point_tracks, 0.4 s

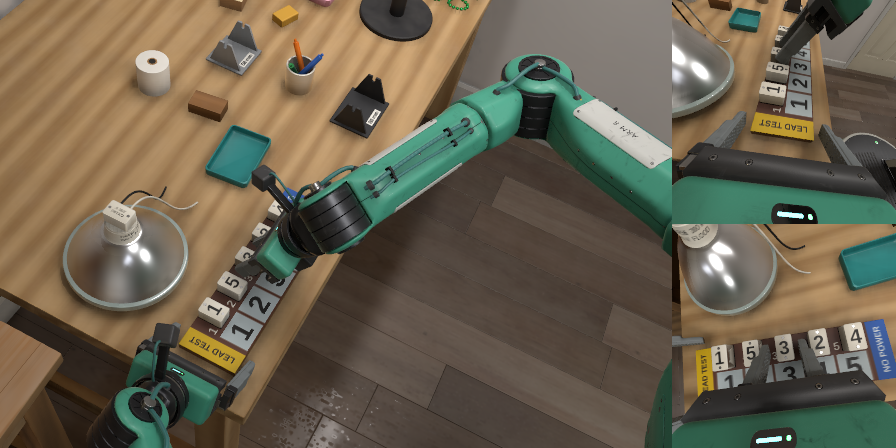R -121 47 1095, -57 26 78, 44 -70 56, 42. L -174 175 1029, 28 -26 92, 89 43 -15, 108. Camera 985, 14 -56 -82
0: (295.9, 234.6, 1.002)
1: (241.9, 270.8, 1.078)
2: (262.8, 240.2, 1.113)
10: (165.7, 391.3, 0.918)
11: (249.0, 371.4, 1.019)
12: (168.6, 329.6, 1.038)

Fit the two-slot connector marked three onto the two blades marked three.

0: (322.3, 218.8, 0.949)
1: (264.0, 258.6, 1.025)
2: (285.2, 226.9, 1.060)
10: (146.7, 397.5, 0.858)
11: (237.2, 375.8, 0.959)
12: (152.1, 331.3, 0.978)
